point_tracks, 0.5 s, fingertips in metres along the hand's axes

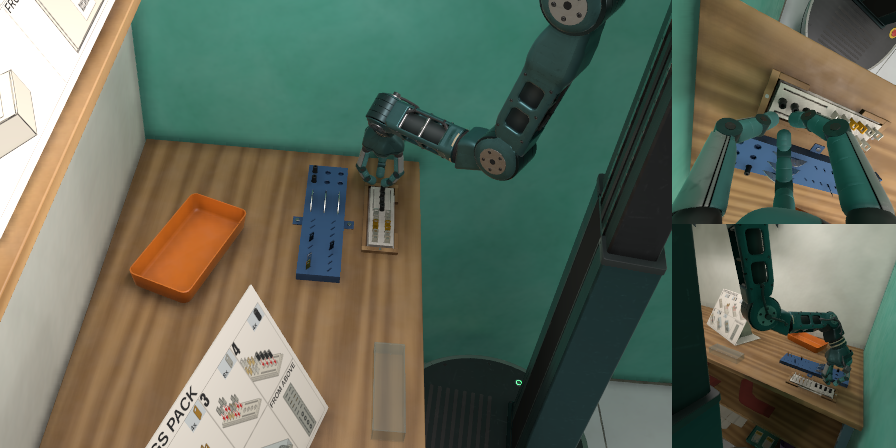R 97 -104 1873, -6 71 70, -17 69 -71, 15, tips 0 -16 153, 13 8 152, -13 8 152. Base. Camera 1292, 6 -71 -70
0: (384.0, 134.0, 1.788)
1: (379.4, 171.2, 1.885)
2: (377.4, 181.3, 1.860)
3 thumb: (0.000, -0.016, 0.153)
4 index: (0.013, 0.008, 0.152)
5 middle: (-0.013, 0.008, 0.152)
base: (0.000, 0.000, 0.000)

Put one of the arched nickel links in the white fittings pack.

0: (345.2, 147.0, 1.758)
1: (345.4, 185.1, 1.853)
2: (337.0, 193.9, 1.831)
4 index: (0.014, 0.008, 0.152)
5 middle: (-0.014, 0.008, 0.153)
